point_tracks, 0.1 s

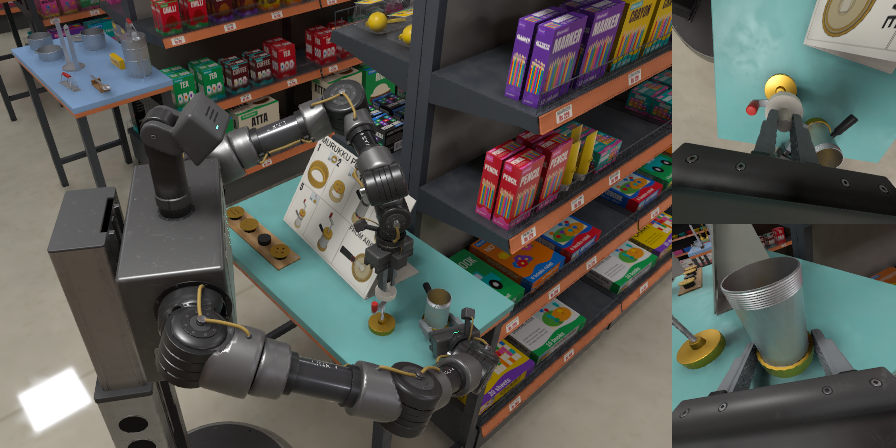R 253 245 1457, -27 -29 92, 96 -18 23, 67. L 121 140 1387, -1 79 61, 79 -37 49, 17. Base. Camera 1929, 0 -79 -62
0: (458.1, 343.6, 1.347)
1: (419.7, 324.4, 1.447)
2: (451.7, 316.8, 1.467)
10: (388.9, 242.7, 1.314)
11: (391.4, 278.3, 1.396)
12: (379.9, 284.7, 1.378)
base: (0.000, 0.000, 0.000)

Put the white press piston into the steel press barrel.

0: (458.0, 343.8, 1.348)
1: (421.9, 324.3, 1.450)
2: (449.0, 317.9, 1.467)
10: (415.7, 237.9, 1.301)
11: (414.9, 274.5, 1.382)
12: (407.6, 280.2, 1.367)
